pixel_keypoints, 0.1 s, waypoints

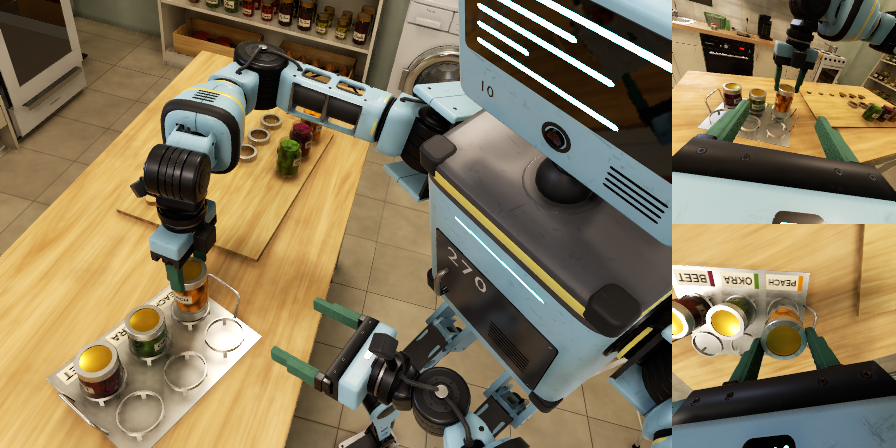R -243 76 798, -15 69 71, 32 -64 70, 58. L -48 149 680, -85 -34 40, 53 -54 66, 92. Base. Camera 786, 16 -70 -70

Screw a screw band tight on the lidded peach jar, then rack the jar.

R346499511340596514362553505 L540715500487618500441699500 B500500500
